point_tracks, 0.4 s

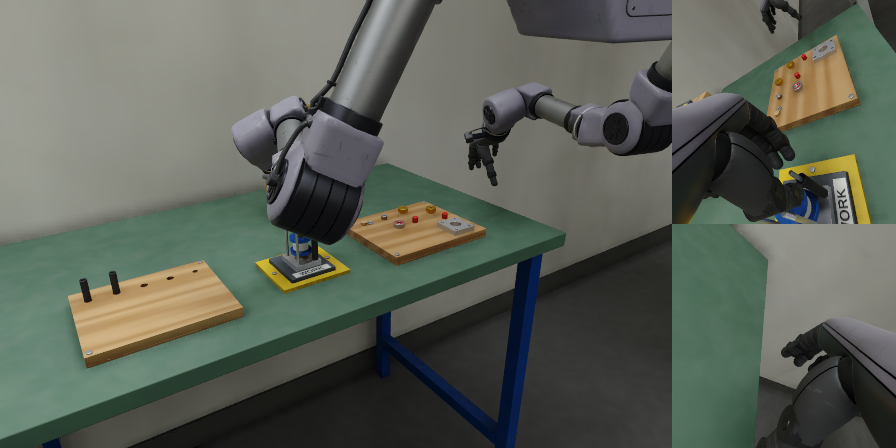R 381 -132 1339, 22 85 48, -17 -45 88, 96, tips 15 -12 123, 26 105 124, 5 106 125, -16 106 122, -40 102 103. L -47 -10 1027, 6 89 45, -58 40 -71, 24, tips 15 -28 124, 22 -66 125, 5 -66 125, -11 -40 66, -27 -38 59. Base. Camera 1365, -3 -92 -40
0: (478.9, 128.1, 1.282)
1: (492.9, 180.3, 1.289)
2: (474.1, 163.8, 1.390)
3: (0.015, -0.012, 0.123)
4: (0.026, 0.105, 0.124)
5: (0.005, 0.106, 0.125)
6: (-0.016, 0.106, 0.122)
7: (-0.040, 0.102, 0.103)
10: (306.3, 160.5, 0.972)
11: (304.3, 222.3, 1.012)
12: (317.9, 213.6, 1.042)
13: (0.015, -0.028, 0.124)
14: (0.022, -0.066, 0.125)
15: (0.005, -0.066, 0.125)
16: (-0.011, -0.040, 0.066)
17: (-0.027, -0.038, 0.059)
base: (0.000, 0.000, 0.000)

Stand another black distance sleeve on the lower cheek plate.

0: (478.9, 128.1, 1.282)
1: (492.9, 180.3, 1.289)
2: (474.0, 163.8, 1.390)
10: (263.7, 147.3, 0.941)
11: (264.8, 212.0, 0.978)
12: (275.1, 202.5, 1.014)
15: (0.005, -0.067, 0.125)
16: (-0.012, -0.040, 0.066)
